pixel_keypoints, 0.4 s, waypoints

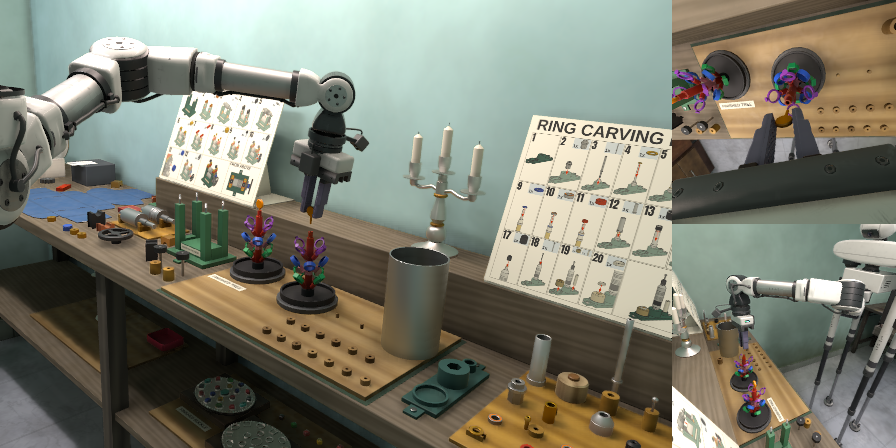R -46 -29 1063, -21 90 38, 76 39 -52, 20. Camera 461, 7 -96 -27

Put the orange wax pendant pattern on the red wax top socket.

R488392505469476505482487507
